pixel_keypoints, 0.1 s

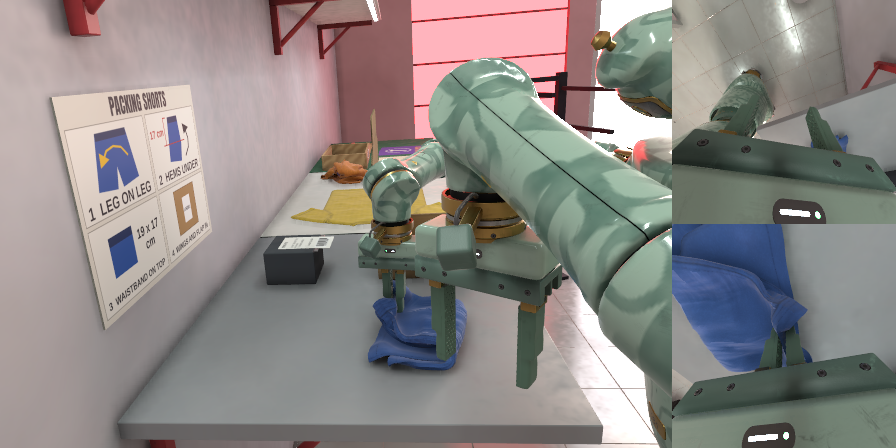R 102 139 878, 7 96 28, -96 -2 29, 7. L 132 118 451, 8 96 28, -74 -14 66, 66. Base. Camera 435, -7 -95 -29

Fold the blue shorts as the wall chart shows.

R552521503560619504548618502 L647505500 B500500500
